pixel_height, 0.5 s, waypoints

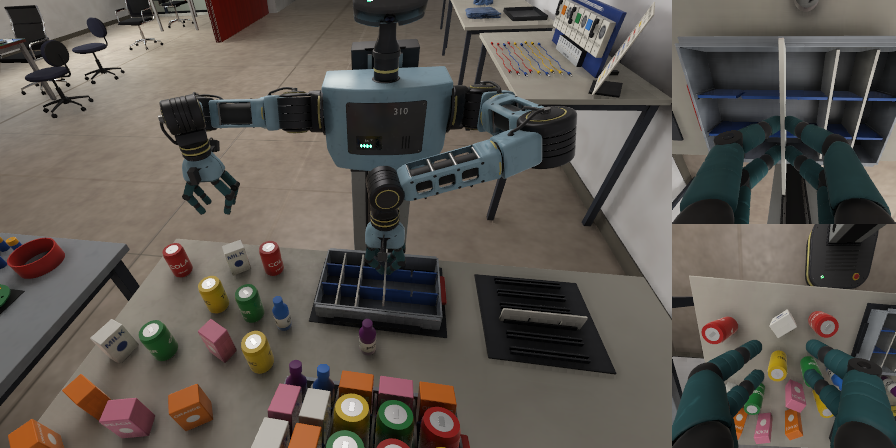R -313 472 635, 0 100 0, 100 0 -9, 45, tips 19 -30 131, 19 31 131, -19 31 131, -19 -31 131. L 79 598 539, 4 100 3, -98 4 18, 0, tips 18 6 130, 19 -8 131, -19 -7 131, -19 6 130. Base. Camera 703, -4 66 75, 100 6 0

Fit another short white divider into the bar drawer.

R216203230500500500501t500500500i500500500m500500500r500500500 L385266095502501500500t500479488i500532479m500532477r500470479 B500500500
